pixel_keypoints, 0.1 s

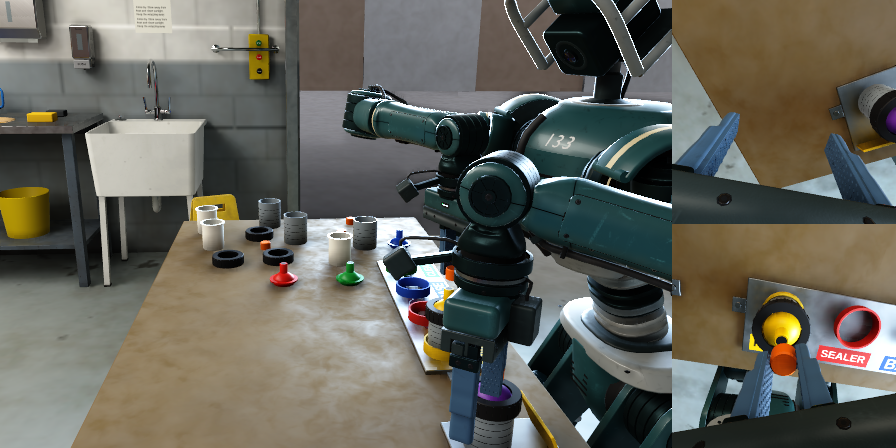R 183 71 956, 0 96 29, -48 -26 84, 23. L 135 171 585, -3 96 26, 50 -21 84, 82. Base. Camera 490, 1 -96 -29

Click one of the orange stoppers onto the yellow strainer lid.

R618462498617576509609570488 L651590500 B500500500
